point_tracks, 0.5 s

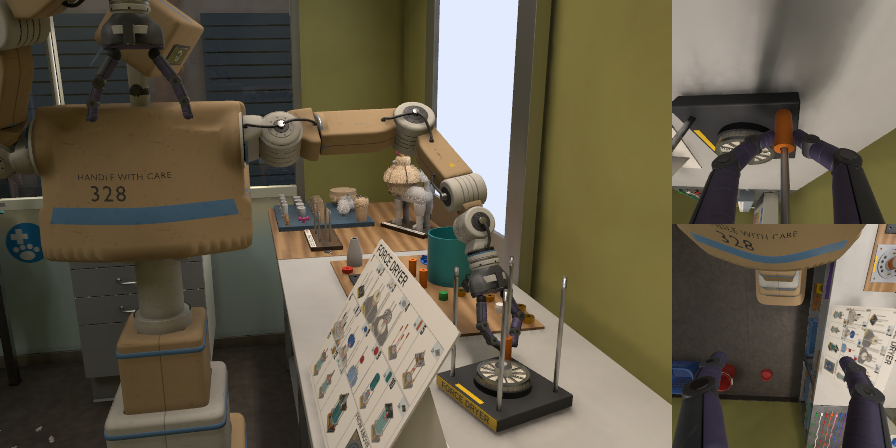R -314 -181 915, 2 97 25, 99 -6 16, 126, tips 0 -74 146, 0 74 147. L 329 228 1103, 22 96 -19, 90 -12 42, 15, tips 0 16 145, 0 -15 146. Base. Camera 576, -2 -97 -26
0: (131.6, 32.1, 0.885)
1: (91.7, 111.9, 0.904)
2: (186.2, 109.5, 0.927)
3: (0.000, -0.074, 0.146)
4: (0.000, 0.074, 0.147)
10: (488.1, 280.3, 1.126)
11: (511.8, 338.9, 1.111)
12: (497.9, 342.6, 1.096)
13: (0.000, 0.016, 0.145)
14: (0.000, -0.015, 0.146)
base: (0.000, 0.000, 0.000)

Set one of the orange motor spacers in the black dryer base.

0: (132.3, 32.3, 0.885)
1: (92.4, 112.1, 0.904)
2: (186.9, 109.7, 0.927)
10: (484.0, 269.9, 1.128)
11: (511.4, 326.3, 1.122)
12: (494.4, 332.4, 1.097)
13: (0.000, 0.022, 0.146)
14: (0.000, -0.021, 0.146)
